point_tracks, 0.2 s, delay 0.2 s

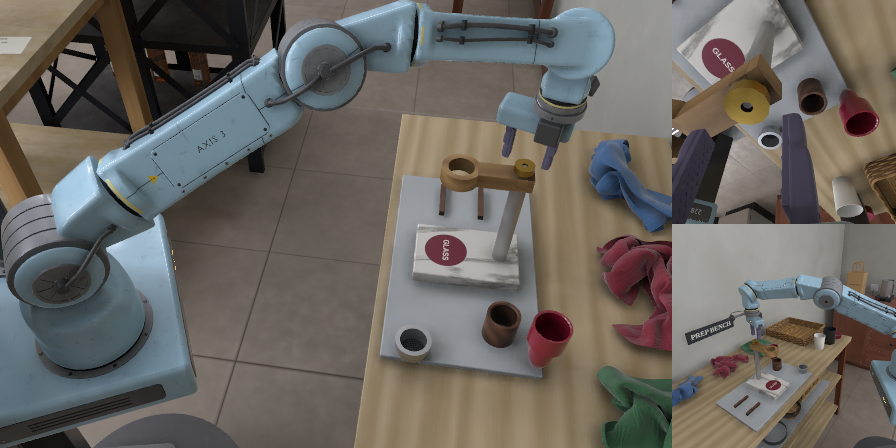R 309 -96 922, 2 67 74, 87 35 -35, 49. Base. Camera 890, -1 -68 -73
0: (562.5, 91.4, 0.833)
1: (519.9, 151.2, 0.934)
2: (565.9, 165.8, 0.910)
base: (0.000, 0.000, 0.000)

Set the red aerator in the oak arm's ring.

0: (569.5, 137.5, 0.792)
1: (531.7, 185.1, 0.905)
2: (583.0, 206.2, 0.870)
